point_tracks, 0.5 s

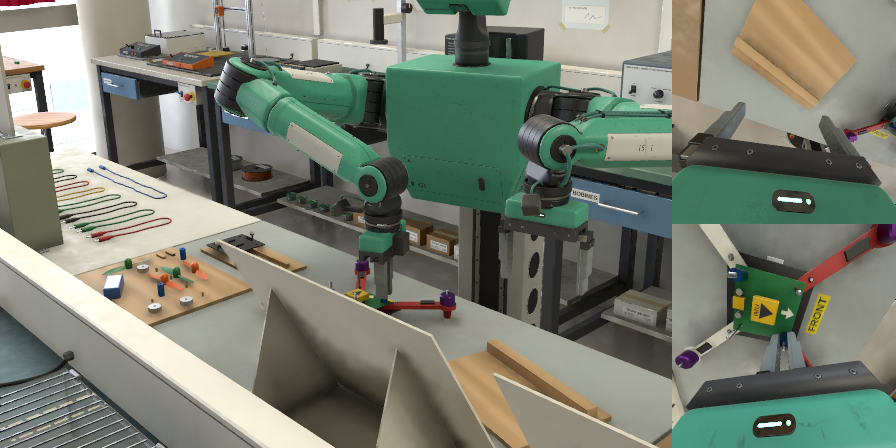R 87 119 1531, 3 94 33, 44 -31 84, 11. L 313 80 1270, 4 94 33, -79 -17 58, 110. Base. Camera 680, -4 -94 -33
0: (382.0, 226.6, 1.491)
1: (379.6, 292.0, 1.518)
2: (386.4, 285.5, 1.544)
10: (545.7, 200.4, 1.230)
11: (503.1, 267.5, 1.308)
12: (584.0, 285.5, 1.232)
base: (0.000, 0.000, 0.000)

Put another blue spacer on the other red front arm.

0: (381.6, 223.9, 1.490)
1: (377.5, 291.0, 1.510)
2: (387.5, 281.3, 1.549)
10: (545.5, 200.4, 1.230)
11: (503.0, 267.5, 1.308)
12: (583.8, 285.4, 1.232)
